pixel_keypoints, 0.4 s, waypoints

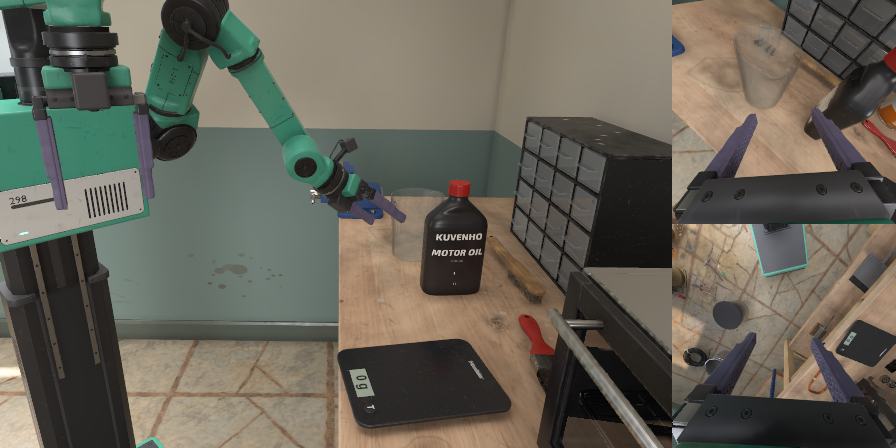R -263 -36 574, -1 93 36, 89 -15 44, 80. L 99 -13 1040, 70 46 54, 63 -4 -78, 80. Camera 491, 1 -93 -36

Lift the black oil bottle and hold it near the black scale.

R254290500 L508469477570510449548495467
